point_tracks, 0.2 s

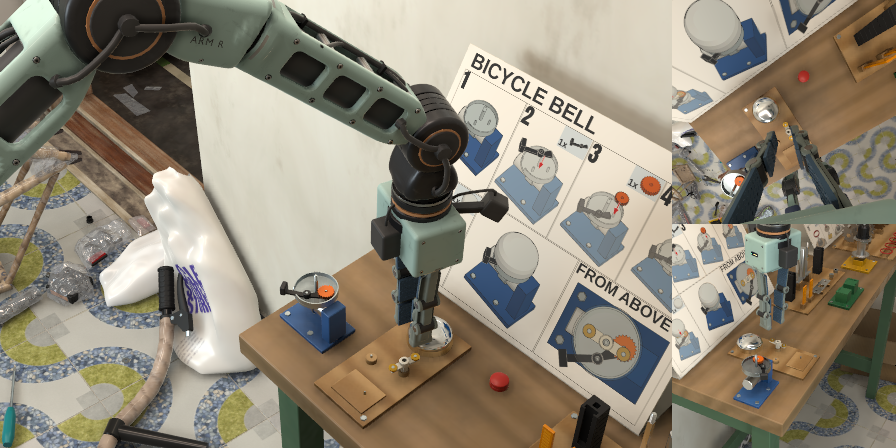R 90 110 1257, 1 73 68, 40 62 -67, 26. Base. Camera 1026, -1 -73 -68
0: (417.5, 243.8, 1.175)
1: (403.9, 304.7, 1.273)
2: (421.6, 331.6, 1.242)
base: (0.000, 0.000, 0.000)

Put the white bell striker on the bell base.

0: (419.0, 253.0, 1.182)
1: (404.0, 313.8, 1.278)
2: (426.0, 338.9, 1.250)
